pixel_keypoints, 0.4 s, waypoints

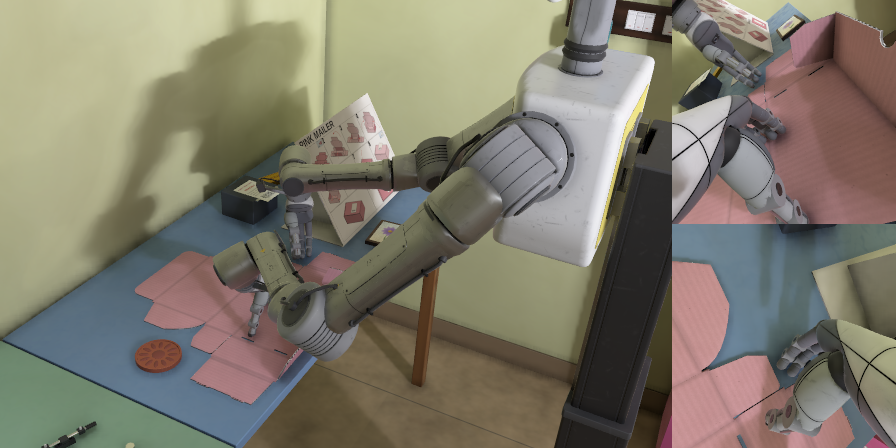R -97 72 1868, 7 100 -6, 1 6 100, 52, tips 13 17 134, 25 85 135, 6 85 135, -11 85 132. L -159 206 1681, -4 85 53, -31 50 -81, 100, tips 9 7 133, 25 -108 135, 7 -109 135, -11 -109 131. Base. Camera 1051, 3 -86 -51

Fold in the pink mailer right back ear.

R455477498458548497459549501t500499499i500501500r500500500 L427582505420667509438625501t502484503i500500501m498500502r500500500 B500501500
